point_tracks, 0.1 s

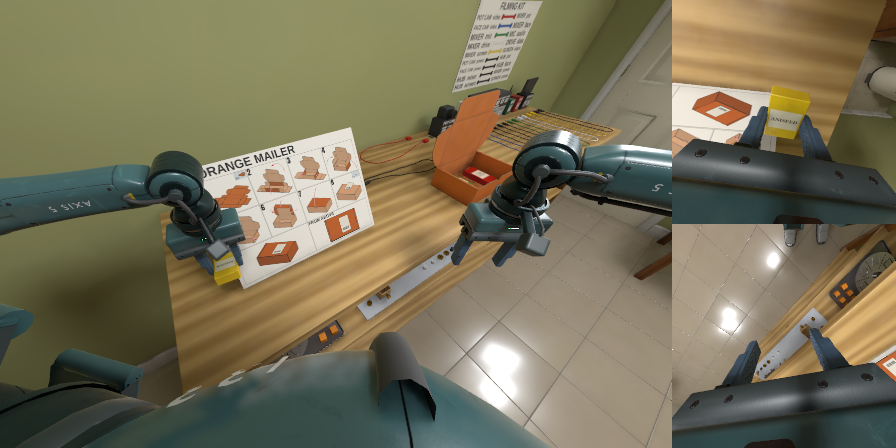R 276 67 436, 1 72 69, -100 -3 4, 70. L -229 82 463, -4 69 72, -90 30 -33, 44. Base. Head 12 44. Camera 508, 0 -72 -70
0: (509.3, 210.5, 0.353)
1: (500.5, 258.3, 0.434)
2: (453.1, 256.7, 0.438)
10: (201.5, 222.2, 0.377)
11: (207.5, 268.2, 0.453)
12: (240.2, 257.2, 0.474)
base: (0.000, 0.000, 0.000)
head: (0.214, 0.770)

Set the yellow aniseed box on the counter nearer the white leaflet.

0: (477.3, 205.0, 0.370)
1: (473.7, 250.3, 0.455)
2: (428.5, 252.2, 0.451)
10: (239.1, 227.8, 0.381)
11: (240.9, 268.5, 0.463)
12: (268.0, 260.0, 0.480)
